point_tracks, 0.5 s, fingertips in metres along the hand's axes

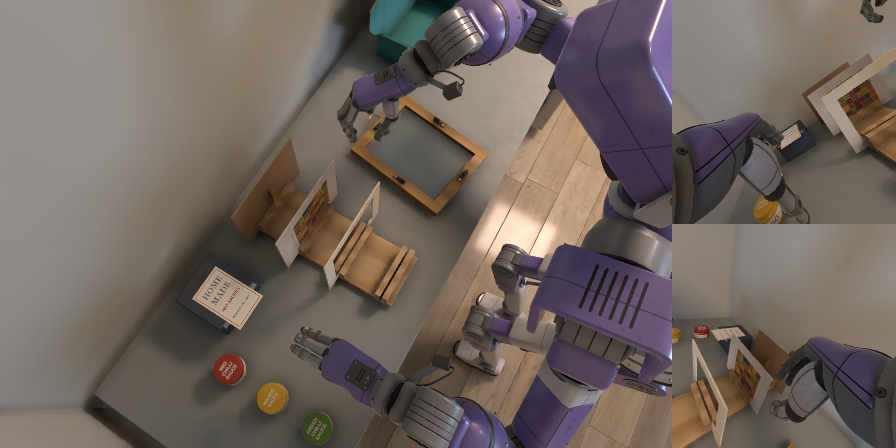R 55 -165 873, -12 59 80, -99 -6 -10, 31, tips 15 24 124, 24 70 125, 6 70 125, -10 40 66. L -8 222 826, -34 12 93, 79 58 22, 96, tips 15 12 123, 21 -106 124, 4 -106 125, -13 -107 122. Base. Camera 1806, -2 -35 -94
0: (377.4, 78.1, 0.777)
1: (378.8, 133.8, 0.876)
2: (351.3, 131.7, 0.871)
3 thumb: (0.015, 0.024, 0.124)
4 index: (0.024, 0.070, 0.125)
5 middle: (0.006, 0.070, 0.125)
6 ring: (-0.010, 0.040, 0.066)
10: (357.1, 361.8, 0.715)
11: (356.4, 368.3, 0.839)
12: (303.4, 333.6, 0.814)
13 thumb: (0.015, 0.012, 0.123)
14 index: (0.021, -0.106, 0.124)
15 middle: (0.004, -0.106, 0.125)
16 ring: (-0.013, -0.107, 0.122)
base: (0.000, 0.000, 0.000)

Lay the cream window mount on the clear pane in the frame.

0: (365.7, 135.0, 0.736)
1: (366.5, 191.3, 0.829)
2: (339.1, 181.2, 0.834)
4 index: (0.024, 0.069, 0.125)
6 ring: (-0.010, 0.039, 0.066)
10: (357.1, 362.0, 0.714)
11: (356.4, 368.4, 0.839)
12: (303.4, 333.7, 0.814)
